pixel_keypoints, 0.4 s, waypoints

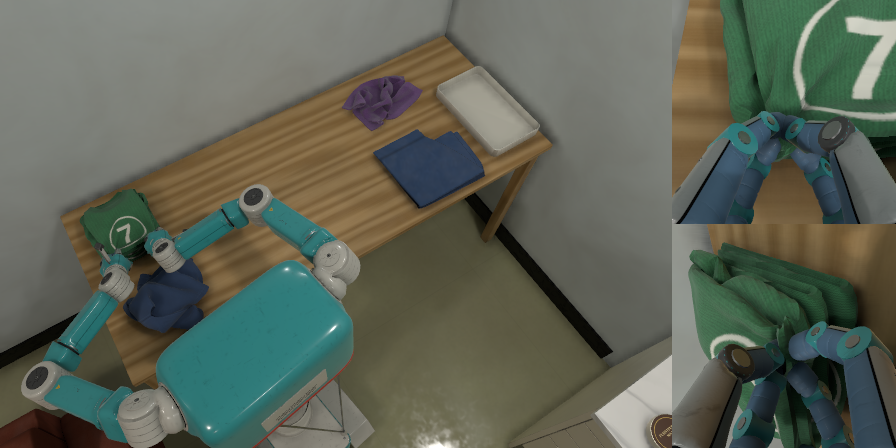R -571 37 1684, -49 -25 83, -37 93 6, 1, tips 0 -3 123, 13 0 118, 0 11 117, -4 0 127. L -678 102 1650, -38 -31 87, 36 -92 -17, 0, tips 0 4 122, 4 0 125, 0 -9 122, -14 0 119. Base. Camera 2351, 0 -47 -88

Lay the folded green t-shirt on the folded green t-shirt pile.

R327537502320518503319523502t500533468i467500470m500470474r550500441 L282576503282547502279559503t500470472i459500447m500541457r534500471 B500500500
